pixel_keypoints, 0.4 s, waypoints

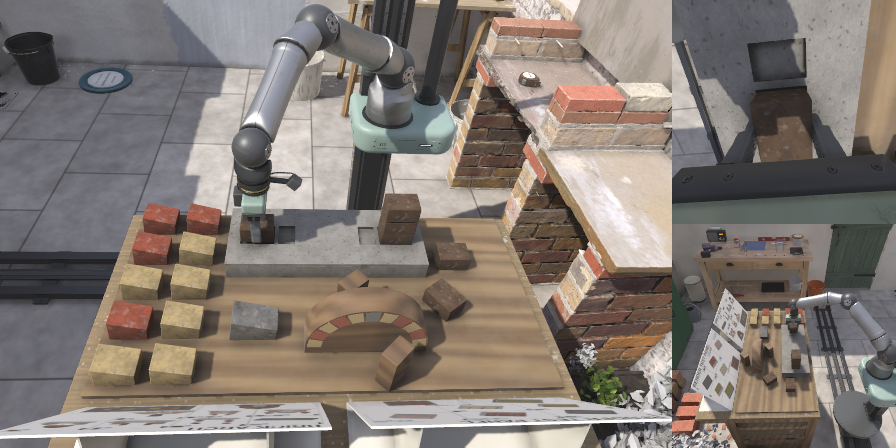R -182 7 1078, -7 71 70, 5 70 -71, 56. Base. Camera 858, 7 -71 -70

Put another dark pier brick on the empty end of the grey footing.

R418449506422492502421523509
